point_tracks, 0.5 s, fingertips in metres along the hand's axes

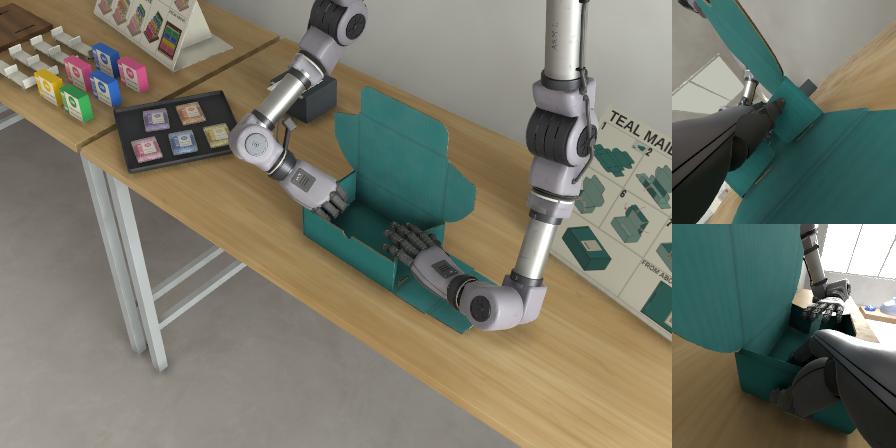R -2 -48 1634, 36 40 84, 76 39 -52, 4, tips 18 38 124, 21 57 125, 5 57 125, -12 55 122, -31 62 109. L 154 103 1531, -43 31 85, 39 91 -13, 29, tips 55 -104 75, 30 -142 97, 5 -154 102, -20 -145 98, -44 -121 86. Base. Camera 1915, 0 -74 -67
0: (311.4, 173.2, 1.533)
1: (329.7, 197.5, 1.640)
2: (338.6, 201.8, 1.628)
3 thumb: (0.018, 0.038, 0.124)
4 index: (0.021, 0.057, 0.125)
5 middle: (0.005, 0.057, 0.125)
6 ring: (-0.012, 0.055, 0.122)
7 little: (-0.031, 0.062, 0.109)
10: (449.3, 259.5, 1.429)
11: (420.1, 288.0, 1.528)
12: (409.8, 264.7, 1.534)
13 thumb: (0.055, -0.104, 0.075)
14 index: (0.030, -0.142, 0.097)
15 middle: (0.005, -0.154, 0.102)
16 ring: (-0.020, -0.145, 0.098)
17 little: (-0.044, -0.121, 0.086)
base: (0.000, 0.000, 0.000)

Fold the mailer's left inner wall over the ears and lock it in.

0: (312.3, 178.7, 1.544)
1: (331.5, 202.1, 1.651)
2: (338.8, 205.8, 1.640)
3 thumb: (0.018, 0.057, 0.116)
4 index: (0.020, 0.049, 0.122)
5 middle: (0.005, 0.052, 0.123)
6 ring: (-0.012, 0.053, 0.121)
10: (450.4, 260.3, 1.446)
11: (421.5, 287.4, 1.545)
12: (413.8, 270.9, 1.550)
13 thumb: (0.054, -0.104, 0.074)
14 index: (0.027, -0.134, 0.107)
15 middle: (0.005, -0.153, 0.101)
16 ring: (-0.020, -0.144, 0.098)
17 little: (-0.041, -0.113, 0.095)
